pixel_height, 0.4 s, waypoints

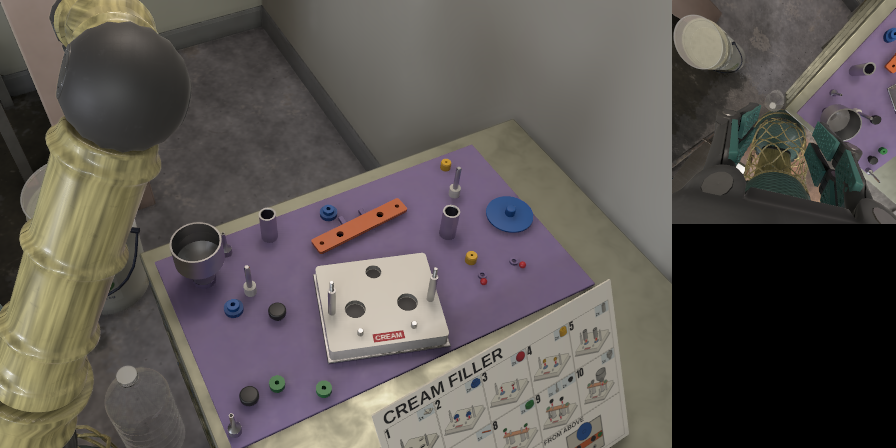R -376 849 900, 0 100 0, 78 0 -63, 71. Base. Camera 1132, 0 77 64, 100 0 0

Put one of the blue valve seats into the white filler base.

R153177239500506499468 B500500500
